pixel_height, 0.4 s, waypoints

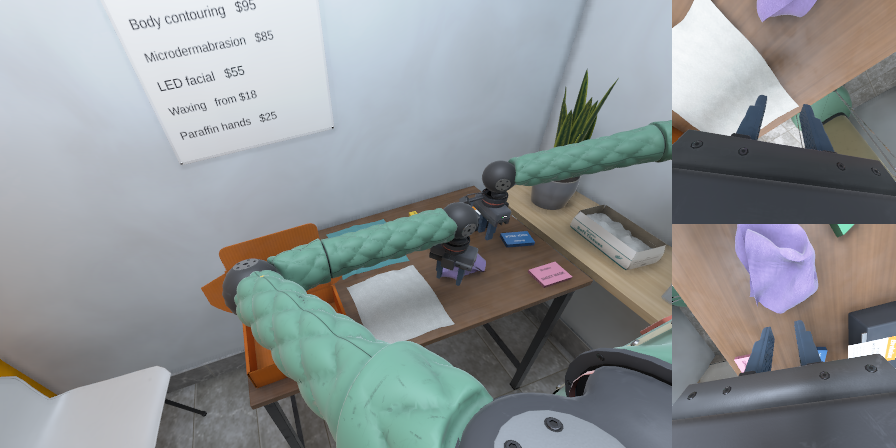R 396 722 763, 0 100 1, -25 -1 97, 28. L 238 726 596, 0 100 0, 83 0 -56, 44. Base. Camera 856, -7 64 77, 99 12 0

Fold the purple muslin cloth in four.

R487247103500516500497 L445279127500527500500 B500500500
